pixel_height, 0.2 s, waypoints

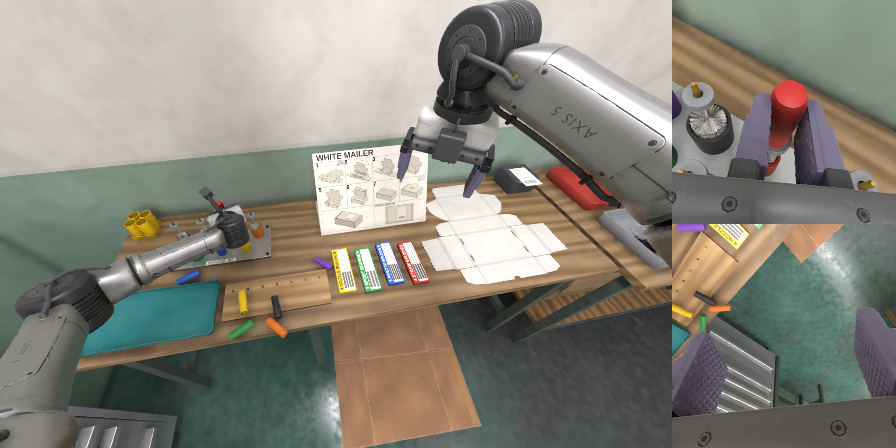R 161 249 314, 0 100 0, 91 0 -42, 94. L -368 574 545, -53 35 77, 83 2 56, 20. Camera 741, 0 76 65, 100 0 0

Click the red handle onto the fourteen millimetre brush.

R435176491500500500500 L223214152497500499490
